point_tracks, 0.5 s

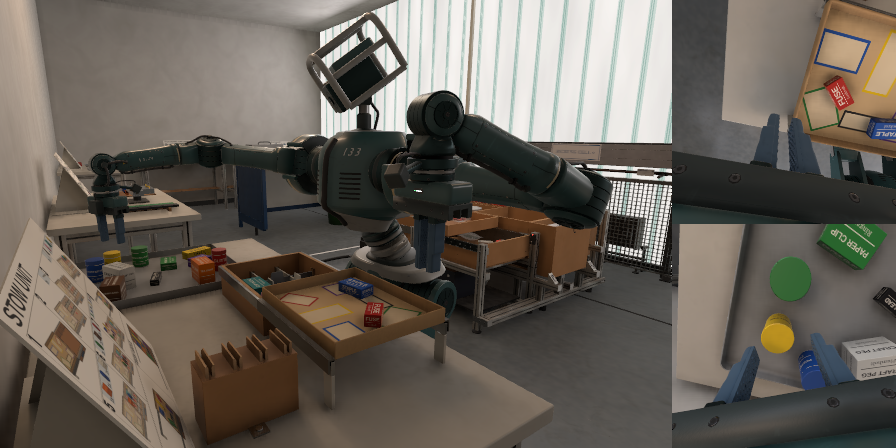R -637 40 1183, 2 98 21, 90 8 -44, 59. L 135 56 610, 0 98 21, -54 -18 82, 12. Base. Camera 1169, -1 -98 -21
0: (105.8, 195.4, 1.158)
1: (102.6, 235.8, 1.201)
2: (121.0, 238.3, 1.166)
10: (430.5, 179.2, 0.585)
11: (419.0, 258.1, 0.624)
12: (434.8, 263.6, 0.597)
base: (0.000, 0.000, 0.000)

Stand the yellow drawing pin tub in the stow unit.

0: (103.3, 195.4, 1.161)
1: (100.3, 235.5, 1.205)
2: (118.0, 238.4, 1.170)
10: (430.6, 179.2, 0.585)
11: (419.1, 258.0, 0.624)
12: (434.9, 263.6, 0.597)
